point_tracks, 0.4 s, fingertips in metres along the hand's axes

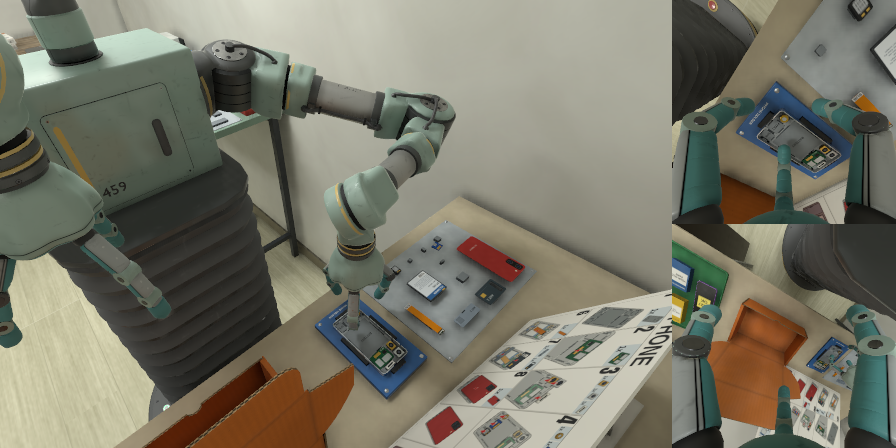R -260 70 403, 4 74 67, 75 -46 48, 142, tips 0 -82 147, 71 41 147, -71 41 147. L 39 143 688, 5 71 70, 93 -29 23, 73, tips 0 44 147, 39 -23 146, -39 -22 147. Base. Camera 608, -4 -75 -66
0: (31.1, 201.1, 0.323)
1: (8.7, 332.9, 0.364)
2: (167.3, 250.4, 0.441)
3 thumb: (0.000, -0.082, 0.147)
4 index: (0.071, 0.041, 0.147)
5 middle: (-0.071, 0.041, 0.147)
10: (355.5, 258.4, 0.604)
11: (378.5, 291.6, 0.699)
12: (332.7, 308.7, 0.677)
13 thumb: (0.000, 0.044, 0.147)
14 index: (0.039, -0.023, 0.146)
15 middle: (-0.039, -0.022, 0.147)
base: (0.000, 0.000, 0.000)

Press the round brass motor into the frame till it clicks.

0: (31.6, 200.6, 0.323)
1: (9.0, 332.3, 0.364)
2: (167.5, 250.0, 0.442)
10: (357.0, 247.2, 0.622)
11: (379.8, 276.0, 0.722)
12: (335.6, 293.3, 0.704)
13 thumb: (0.000, 0.044, 0.146)
14 index: (0.039, -0.022, 0.147)
